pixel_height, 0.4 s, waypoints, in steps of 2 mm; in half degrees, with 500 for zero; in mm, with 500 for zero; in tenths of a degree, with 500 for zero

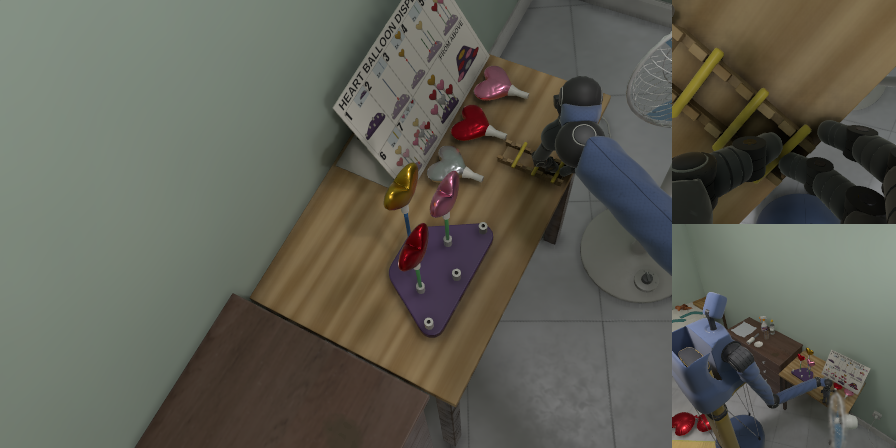R 254 1498 834, -4 100 2, 99 4 13, 13, tips 0 -13 177, 15 38 178, -15 7 175. Base. Camera 1526, -14 89 43, 99 16 0

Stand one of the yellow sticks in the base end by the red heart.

R559159028507494501487t500509496i500500500m500486493 B500500500
